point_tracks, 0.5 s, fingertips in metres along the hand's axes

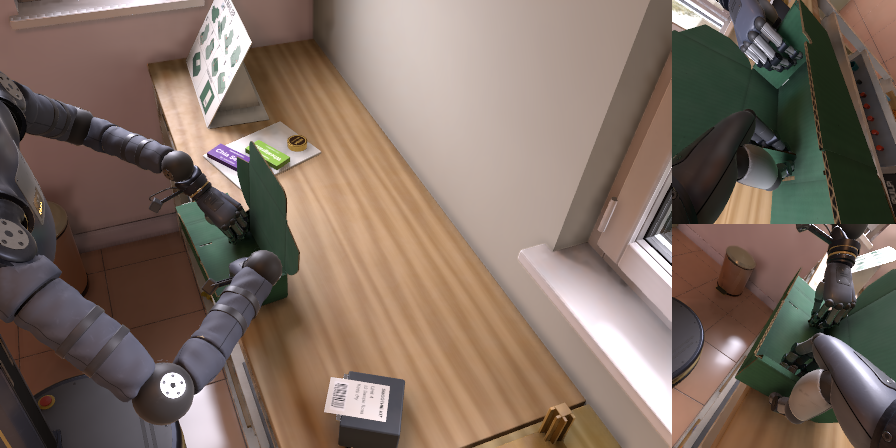R -205 162 1411, -4 71 70, -42 -65 64, 30, tips 15 25 123, 21 70 125, 4 72 125, -13 70 121, -27 70 109. L -252 36 1564, 28 61 74, -71 -39 59, 0, tips 13 -38 123, 19 -50 125, 4 -51 124, -13 -51 122, -27 -51 110. Base. Camera 1945, 4 -73 -69
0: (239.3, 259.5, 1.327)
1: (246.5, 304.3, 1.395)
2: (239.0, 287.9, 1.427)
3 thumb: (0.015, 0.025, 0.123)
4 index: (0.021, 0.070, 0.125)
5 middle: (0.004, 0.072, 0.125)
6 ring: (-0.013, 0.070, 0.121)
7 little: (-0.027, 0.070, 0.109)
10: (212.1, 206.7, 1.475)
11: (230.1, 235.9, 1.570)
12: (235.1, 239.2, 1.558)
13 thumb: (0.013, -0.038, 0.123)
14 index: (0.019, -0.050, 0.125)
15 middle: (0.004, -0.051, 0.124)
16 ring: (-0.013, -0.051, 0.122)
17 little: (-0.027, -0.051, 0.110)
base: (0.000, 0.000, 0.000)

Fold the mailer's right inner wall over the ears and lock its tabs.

0: (240.1, 260.6, 1.335)
1: (246.0, 302.7, 1.406)
2: (241.5, 293.2, 1.426)
3 thumb: (0.015, 0.031, 0.122)
4 index: (0.021, 0.065, 0.125)
5 middle: (0.004, 0.068, 0.125)
6 ring: (-0.013, 0.069, 0.121)
7 little: (-0.027, 0.066, 0.109)
10: (213.3, 210.9, 1.489)
11: (229.8, 240.0, 1.583)
12: (234.9, 243.3, 1.572)
13 thumb: (0.017, -0.056, 0.116)
14 index: (0.020, -0.040, 0.121)
15 middle: (0.004, -0.047, 0.122)
16 ring: (-0.012, -0.048, 0.121)
17 little: (-0.028, -0.047, 0.108)
